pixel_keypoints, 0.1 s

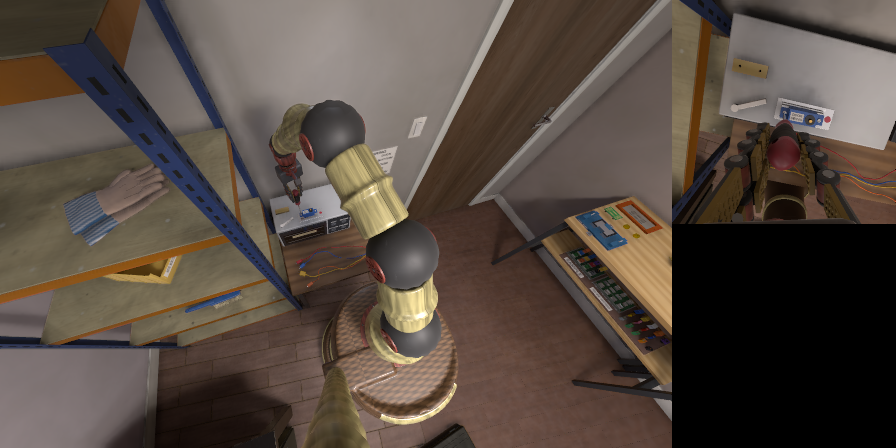R -177 -130 987, 0 48 88, 84 -48 26, 29. Base. Camera 1003, 0 -48 -88

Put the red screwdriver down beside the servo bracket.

R454425492455455495463451491 B500500500
